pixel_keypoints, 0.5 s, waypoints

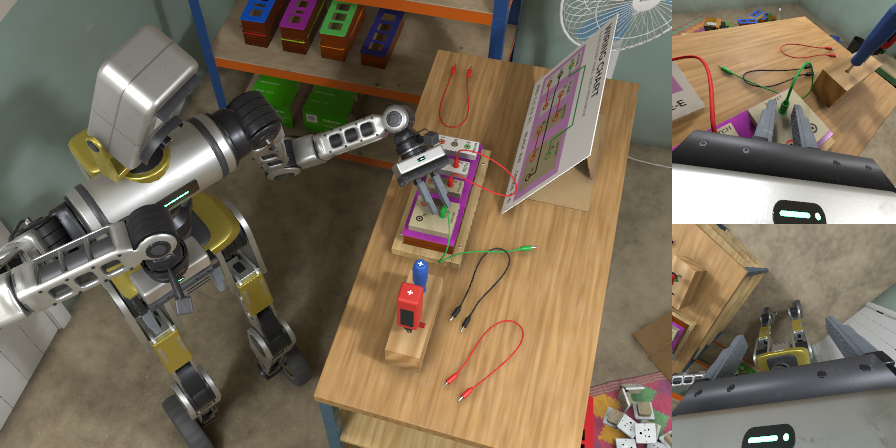R -238 128 1272, 8 56 82, -79 54 -30, 110. L 224 -39 1717, 42 90 -5, -89 41 -20, 22. Base. Camera 1505, -7 -56 -82

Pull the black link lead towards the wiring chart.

R333560500 L578363474593446479611434475
